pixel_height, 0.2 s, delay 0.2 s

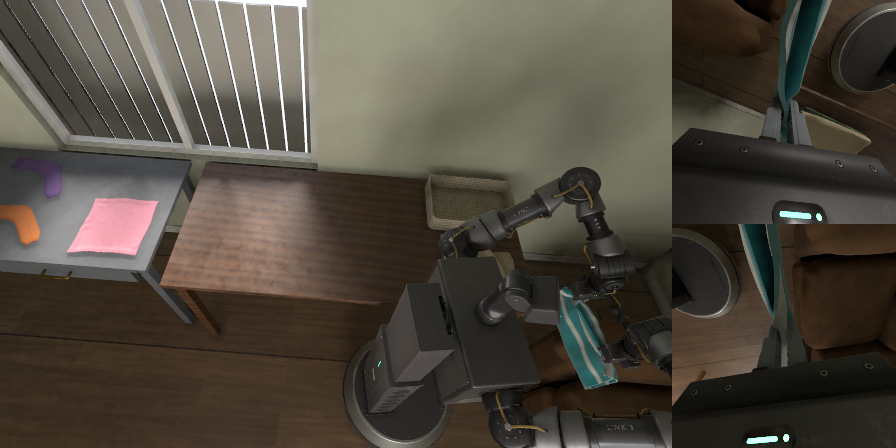R 885 1125 283, 14 99 1, 99 -14 8, 9. L 870 1125 477, 14 99 2, -99 15 -7, 9. Base. Camera 1408, 3 82 57, 100 -4 0

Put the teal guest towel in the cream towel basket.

R606358284500500500496 L577300284500500500496 B517501588
